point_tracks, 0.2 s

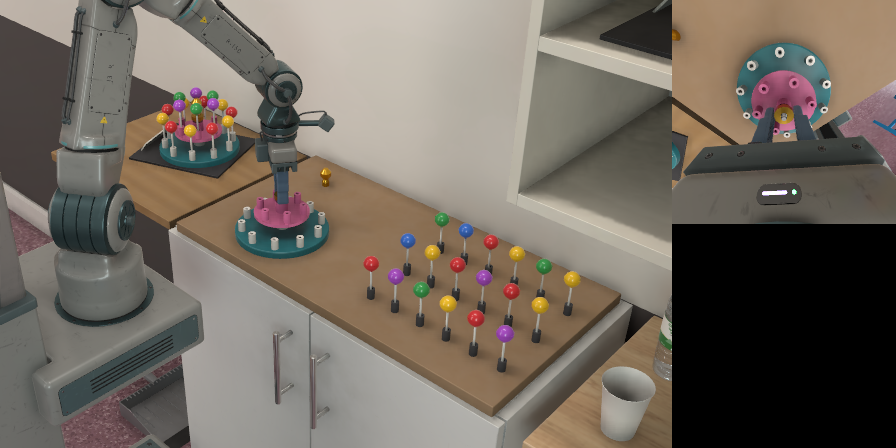R -104 -59 1720, -1 85 53, 20 52 -83, 27. Base. Camera 976, 1 -85 -53
0: (278.9, 135.2, 1.656)
1: (278.7, 185.8, 1.739)
2: (282.3, 198.0, 1.700)
base: (0.000, 0.000, 0.000)

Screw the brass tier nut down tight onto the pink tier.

0: (278.8, 134.6, 1.656)
1: (280.6, 186.3, 1.735)
2: (280.0, 196.3, 1.703)
